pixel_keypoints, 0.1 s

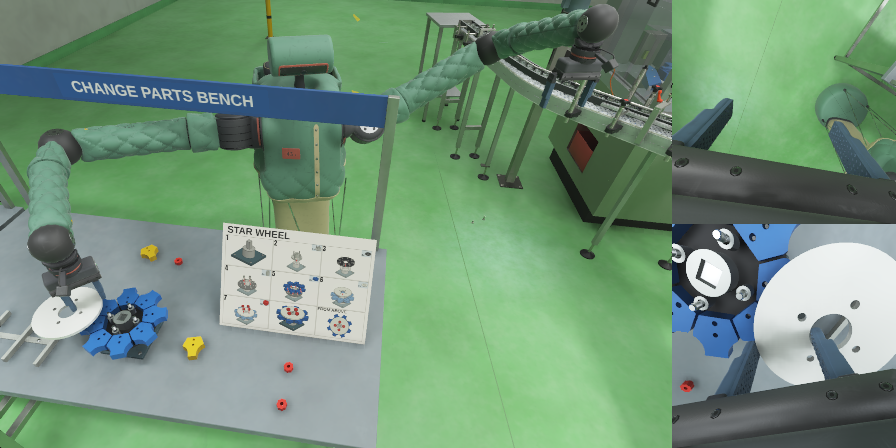R -657 201 1028, -3 75 66, -80 37 -46, 59. L 655 -350 1121, -3 75 66, -99 7 -12, 110. Base. Camera 970, 3 -75 -66

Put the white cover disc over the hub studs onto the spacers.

R253562492286599491257618495 L743254500704319500745317500
